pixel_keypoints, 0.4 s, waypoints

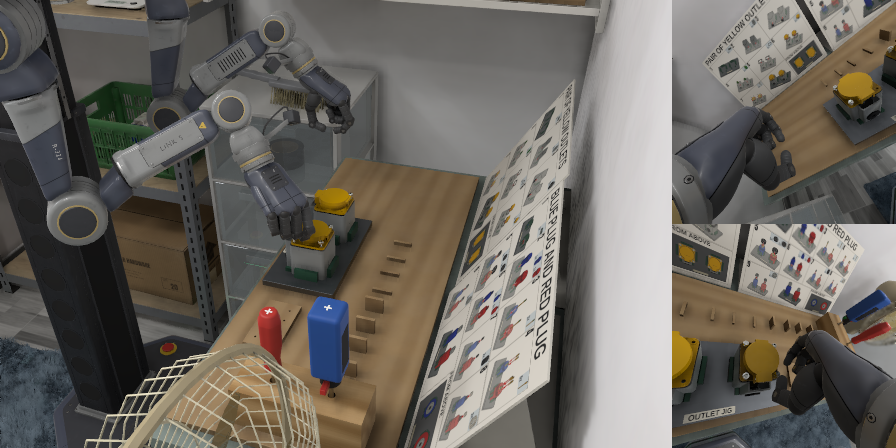R -76 21 1111, 5 80 60, 66 42 -62, 8, tips 18 30 107, 18 63 108, 7 43 74, -10 40 66, -21 39 59. L -12 -192 1338, 1 83 55, -95 -17 27, 6, tips 18 -32 107, 18 -62 108, 6 -44 74, -10 -40 66, -22 -39 59. Base. Camera 743, -1 -83 -55

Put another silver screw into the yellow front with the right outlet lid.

R418533425419614428431629423t500500500i500500500m500500500r500500500l500500500 L492283500488362499498365501t500500500i500500500m500500500r500500500l500500500 B500500500
